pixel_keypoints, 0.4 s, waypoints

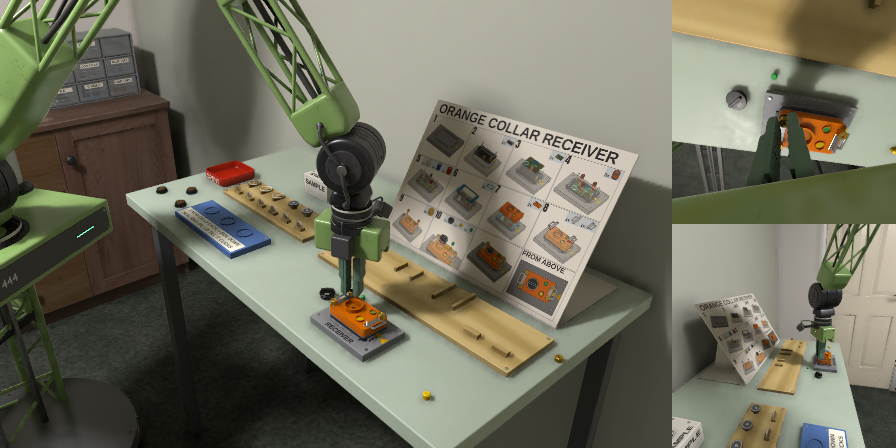R 27 117 970, 1 89 46, 90 19 -39, 10. Camera 1410, -1 -89 -46

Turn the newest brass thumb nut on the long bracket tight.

R515508500512599502518607498
